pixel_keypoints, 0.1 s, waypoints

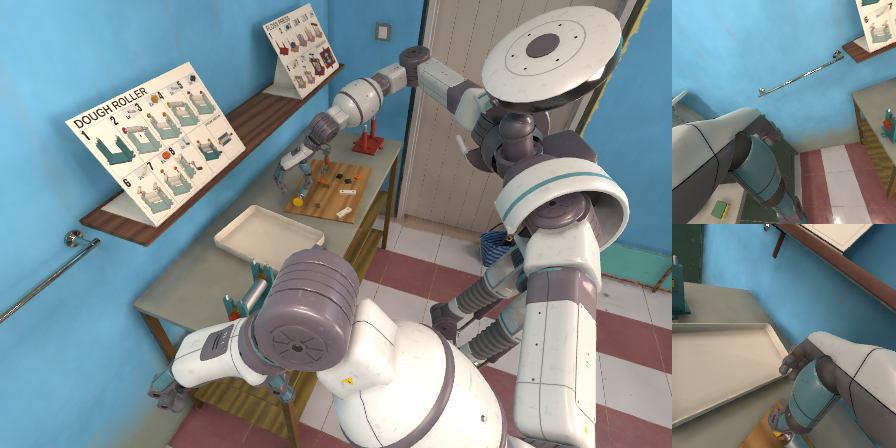R -156 -143 1407, -1 75 66, -99 9 -12, 62, tips 21 17 153, 33 99 154, 9 99 154. L -139 225 500, 0 74 67, 100 1 -1, 119, tips 21 14 152, 30 -130 154, 6 -130 154. Base. Camera 1796, 0 -75 -67

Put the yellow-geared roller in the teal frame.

R462386564475427555452424568t500500500i500500500m500500500 L377676499447748499344746499 B500500500
